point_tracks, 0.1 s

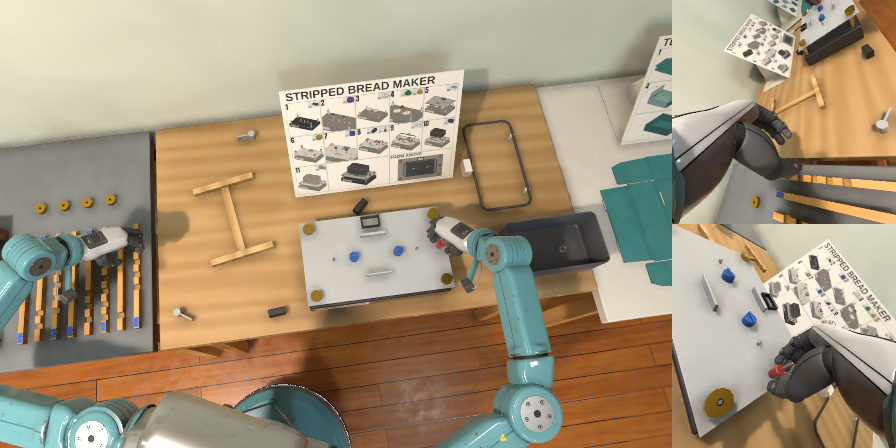R 247 45 1129, -1 30 95, -61 -75 24, 25, tips 15 26 124, 24 67 125, 6 67 125. L -467 67 1088, 1 32 95, -76 62 -20, 35, tips 15 -22 124, 24 -72 125, 6 -72 125. Base. Camera 1195, 0 -32 -95
0: (453.7, 227.3, 1.015)
1: (447.9, 250.1, 1.124)
2: (434.9, 235.1, 1.134)
3: (0.015, 0.026, 0.124)
4: (0.024, 0.067, 0.125)
5: (0.006, 0.067, 0.125)
10: (101.4, 237.6, 0.974)
11: (115.8, 260.9, 1.082)
12: (136.4, 245.4, 1.093)
13: (0.015, -0.022, 0.124)
14: (0.024, -0.072, 0.125)
15: (0.006, -0.072, 0.125)
base: (0.000, 0.000, 0.000)

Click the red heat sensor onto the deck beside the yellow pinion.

0: (453.8, 226.7, 1.014)
1: (447.8, 249.8, 1.123)
2: (435.2, 235.3, 1.133)
3: (0.015, 0.027, 0.124)
5: (0.006, 0.066, 0.125)
10: (101.4, 237.7, 0.974)
11: (115.8, 261.0, 1.082)
12: (136.5, 245.4, 1.094)
13: (0.016, -0.021, 0.124)
15: (0.007, -0.072, 0.125)
